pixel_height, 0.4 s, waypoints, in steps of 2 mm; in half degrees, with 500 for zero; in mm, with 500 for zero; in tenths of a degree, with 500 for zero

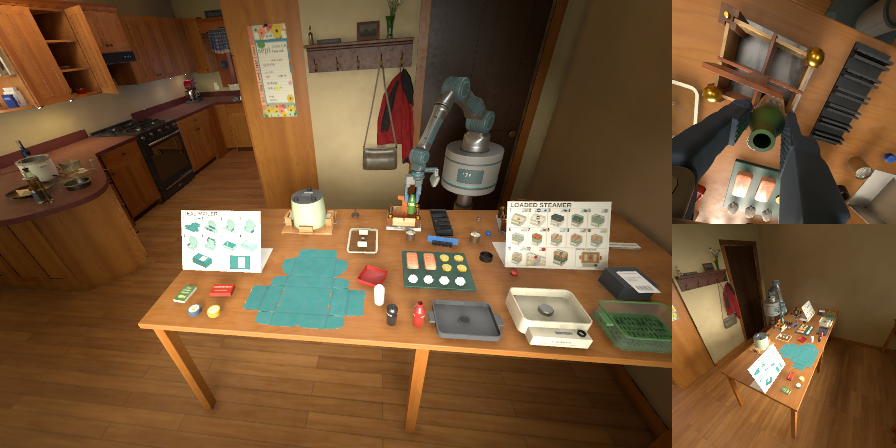R 383 779 1393, 1 100 0, 100 -1 -9, 40. Base. Camera 1730, -4 55 84, 100 7 0

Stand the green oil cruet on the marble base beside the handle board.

R414206452502500501490 B500500500
